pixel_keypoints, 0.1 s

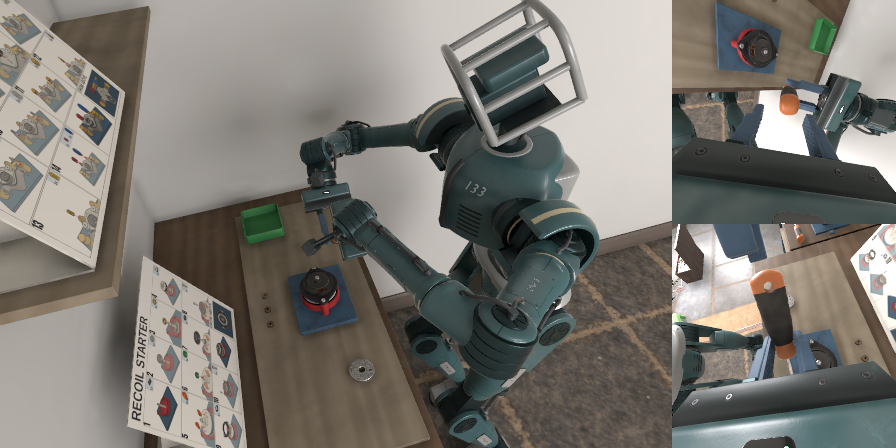R -1 33 1140, 22 97 -5, -97 22 -11, 27. L 17 25 1036, -8 14 99, -25 -96 12, 55. Base. Camera 1030, -10 -74 -67

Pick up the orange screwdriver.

R487446501503518499495520502 L512507517501493515510542515
